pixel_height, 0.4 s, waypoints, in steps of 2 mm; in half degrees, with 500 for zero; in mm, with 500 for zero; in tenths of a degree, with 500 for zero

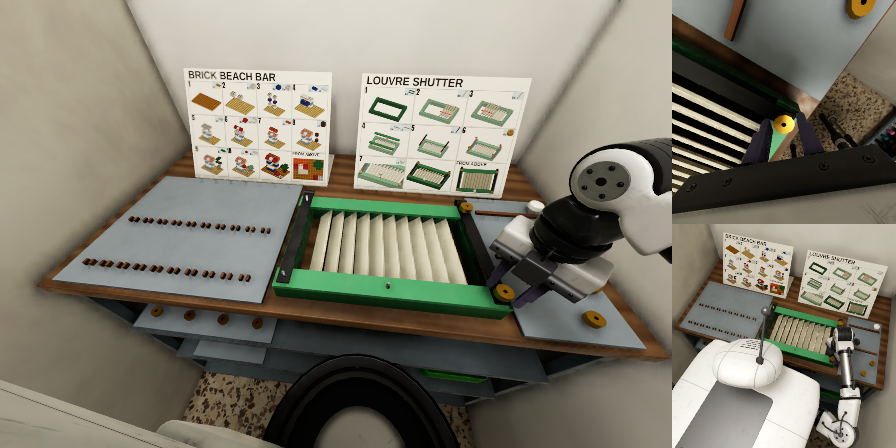R 284 349 185, 1 100 0, 60 0 -80, 34. Base. Camera 1240, 0 72 70, 100 0 0

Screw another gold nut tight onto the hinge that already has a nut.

R506289446499407500481 B500500500
